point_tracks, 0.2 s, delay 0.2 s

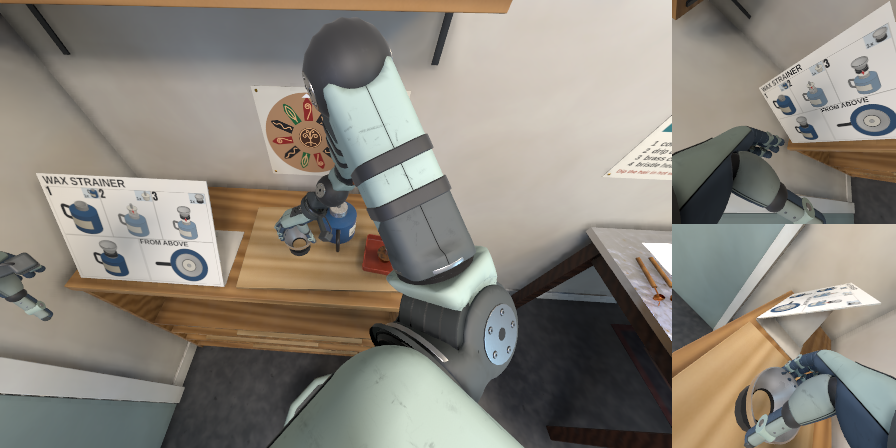R -105 37 658, 1 61 79, -99 -10 9, 72, tips 13 -5 105, 18 79 106, 3 81 105, -11 78 102. L -458 103 376, 0 61 79, 69 57 -44, 81, tips 13 10 103, 18 -89 104, 3 -89 105, -11 -90 102. Base. Head -44 52. Camera 660, 0 -61 -79
0: (289.2, 207.1, 0.563)
1: (312.9, 238.7, 0.654)
2: (279.5, 235.0, 0.662)
3: (0.013, -0.005, 0.105)
4: (0.018, 0.079, 0.106)
5: (0.003, 0.081, 0.105)
6: (-0.011, 0.078, 0.102)
10: (-62.9, 248.6, 0.281)
11: (43.1, 313.7, 0.354)
12: (32.6, 268.4, 0.398)
13: (0.013, 0.010, 0.103)
14: (0.018, -0.089, 0.104)
15: (0.003, -0.089, 0.105)
16: (-0.011, -0.090, 0.102)
base: (0.000, 0.000, 0.000)
head: (-0.767, 0.914)

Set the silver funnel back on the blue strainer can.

0: (289.8, 184.4, 0.514)
1: (310.0, 212.8, 0.623)
2: (283.4, 227.1, 0.595)
3: (0.013, 0.013, 0.108)
4: (0.017, 0.070, 0.106)
5: (0.003, 0.074, 0.105)
6: (-0.011, 0.075, 0.102)
10: (-62.8, 248.6, 0.281)
11: (43.2, 313.6, 0.354)
12: (32.6, 268.3, 0.398)
